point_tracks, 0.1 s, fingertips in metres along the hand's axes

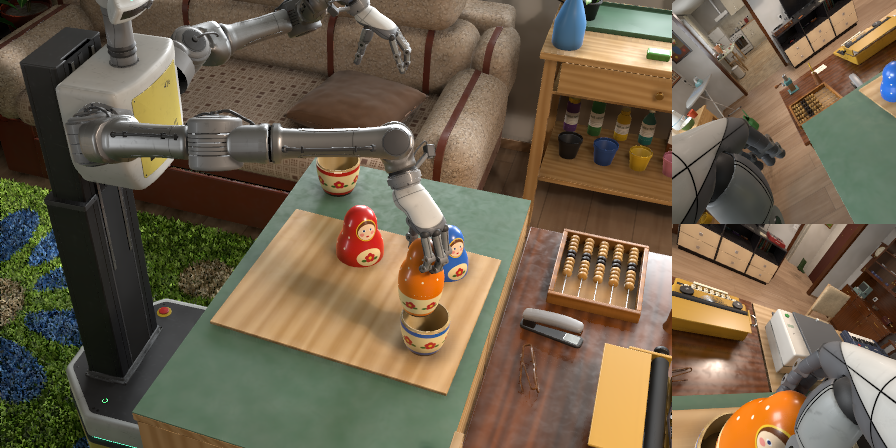R 175 60 1639, -1 79 61, 52 53 -67, 56, tips 12 13 134, 25 84 135, 6 87 135, -12 79 131. L 111 -408 2141, 0 79 61, -96 -17 23, 104, tips 9 10 133, 25 -112 135, 6 -113 135, -11 -113 131. Base. Camera 1297, -1 -79 -61
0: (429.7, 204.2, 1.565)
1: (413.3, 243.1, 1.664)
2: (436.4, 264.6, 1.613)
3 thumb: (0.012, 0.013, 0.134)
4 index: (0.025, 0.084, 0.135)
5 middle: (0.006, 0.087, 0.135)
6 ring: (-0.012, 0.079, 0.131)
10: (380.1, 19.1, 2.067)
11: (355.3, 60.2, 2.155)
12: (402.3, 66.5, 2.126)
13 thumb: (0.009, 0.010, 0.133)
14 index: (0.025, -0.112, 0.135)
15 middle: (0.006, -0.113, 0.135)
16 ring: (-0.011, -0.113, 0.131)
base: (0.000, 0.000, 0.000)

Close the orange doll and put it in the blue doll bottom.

0: (436.0, 207.2, 1.566)
1: (421.9, 248.3, 1.659)
2: (441.5, 265.1, 1.618)
3 thumb: (0.016, 0.052, 0.125)
4 index: (0.023, 0.062, 0.131)
5 middle: (0.006, 0.072, 0.132)
6 ring: (-0.011, 0.075, 0.131)
10: (379.9, 19.0, 2.067)
11: (355.1, 60.1, 2.155)
12: (402.1, 66.4, 2.126)
